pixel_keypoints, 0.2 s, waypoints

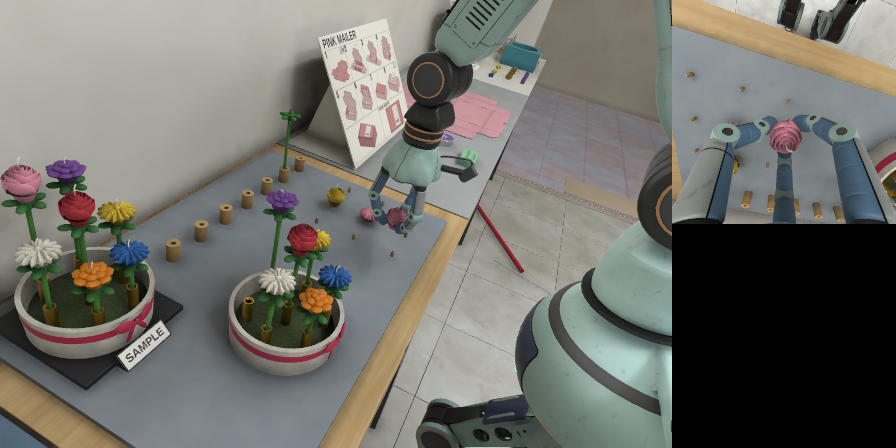R 103 -8 823, -18 81 56, -63 34 -70, 21, tips 0 -17 146, 17 10 146, -15 10 147. Base. Camera 512, 18 -81 -55

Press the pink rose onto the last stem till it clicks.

R545329510533422503525429515t500506497i494496497m507494497 B500500500
